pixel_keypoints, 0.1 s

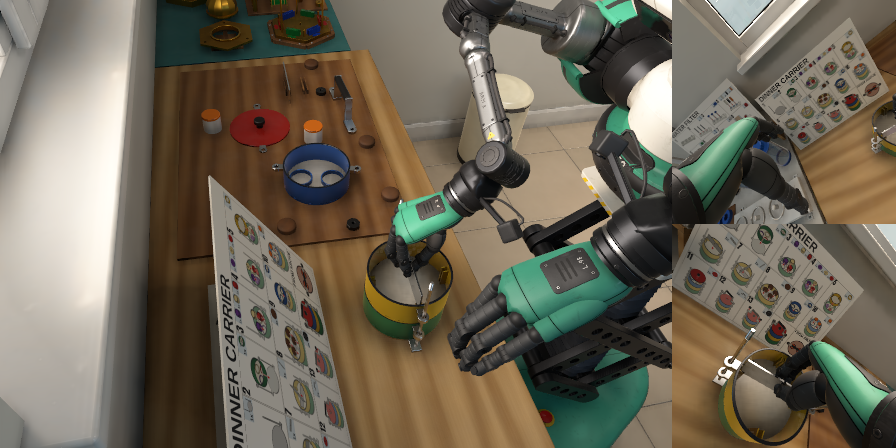R 119 67 868, -7 68 73, -99 6 -15, 0, tips 15 39 124, 24 51 126, 6 52 125, -10 43 56, -22 41 51. L 184 112 562, -2 67 74, 98 -12 14, 96, tips 15 12 123, 21 -106 124, 4 -106 125, -13 -107 122, -28 -104 102. Base. Camera 802, 2 -67 -74

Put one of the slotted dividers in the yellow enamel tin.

R586488506t502518492i497489495m499491496r500499500l501499500 B500500500
